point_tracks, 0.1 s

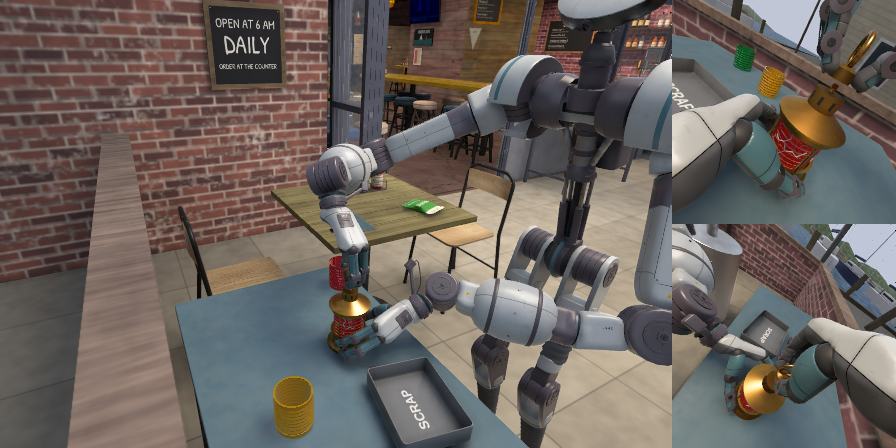R 35 128 945, -2 92 39, 34 37 -86, 18, tips 22 38 153, 34 75 154, 9 77 155. L 41 278 1008, -78 37 51, 38 -37 85, 101, tips 24 2 153, 35 -118 154, 11 -121 154. Camera 694, 2 -91 -41
0: (351.1, 230.8, 0.898)
1: (346.6, 272.6, 0.961)
2: (352.4, 280.3, 0.928)
3: (0.022, 0.038, 0.153)
4: (0.034, 0.075, 0.154)
5: (0.009, 0.077, 0.155)
10: (390.9, 320.1, 0.947)
11: (358.8, 317.9, 1.059)
12: (342.6, 346.6, 0.957)
13: (0.024, 0.002, 0.153)
14: (0.035, -0.118, 0.154)
15: (0.011, -0.121, 0.154)

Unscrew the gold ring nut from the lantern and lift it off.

0: (351.3, 229.9, 0.898)
1: (347.9, 273.2, 0.955)
2: (351.5, 277.8, 0.935)
3: (0.023, 0.051, 0.150)
4: (0.033, 0.069, 0.153)
5: (0.009, 0.071, 0.152)
10: (391.1, 320.7, 0.948)
11: (359.8, 317.0, 1.066)
12: (341.9, 348.9, 0.952)
13: (0.022, 0.009, 0.153)
14: (0.034, -0.124, 0.154)
15: (0.009, -0.128, 0.154)
